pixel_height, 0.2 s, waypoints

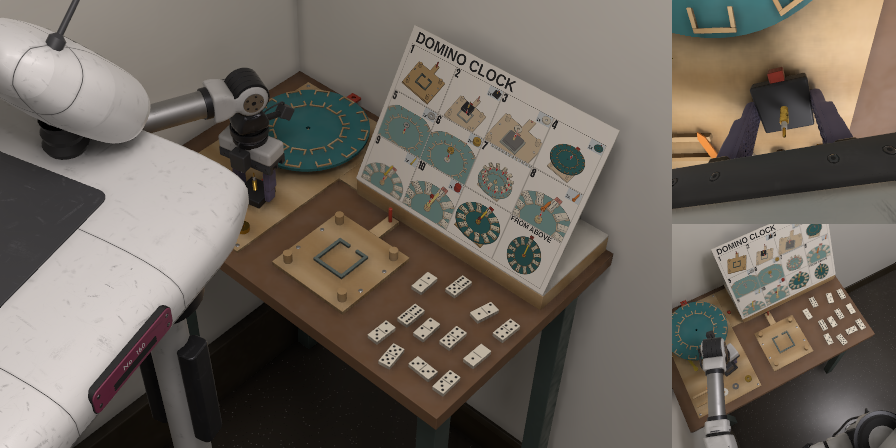R -171 1403 1511, 0 100 0, 85 0 -53, 54. Base. Camera 1422, -1 70 71, 100 2 0

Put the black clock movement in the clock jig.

R255180041500500500490 B500500500
